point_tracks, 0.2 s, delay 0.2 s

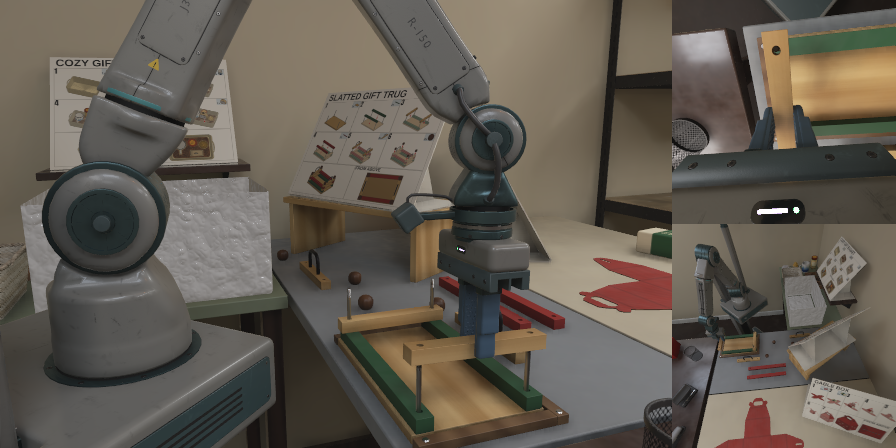R 158 132 589, 0 99 15, -29 -14 95, 21. Base. Camera 350, -2 -98 -20
0: (480.3, 235.1, 0.571)
1: (486.1, 347.1, 0.569)
2: (466.3, 334.1, 0.608)
base: (0.000, 0.000, 0.000)

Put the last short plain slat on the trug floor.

0: (482.6, 242.8, 0.566)
1: (481.2, 350.9, 0.579)
2: (471.3, 343.6, 0.598)
